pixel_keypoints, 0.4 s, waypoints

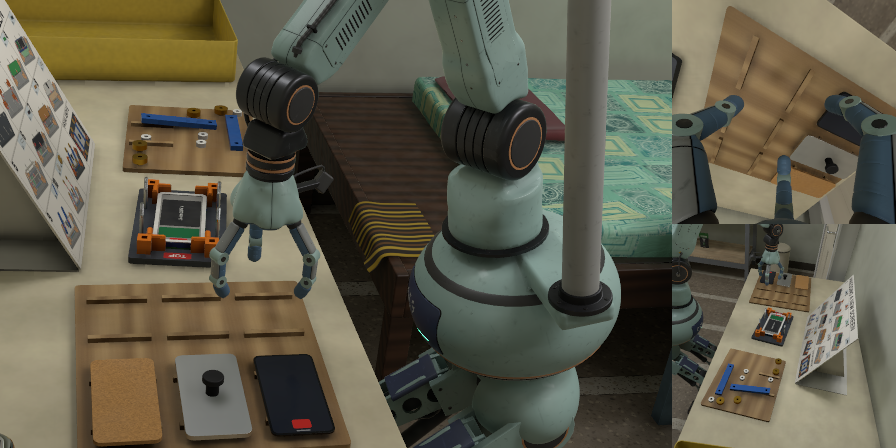R -98 66 1431, -12 87 48, 17 49 -85, 97, tips 0 -56 146, 49 29 147, -49 28 146. Base. Camera 837, 11 -88 -47

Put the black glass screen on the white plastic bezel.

R464561444446646449465731442t500500500i500500500m500500500
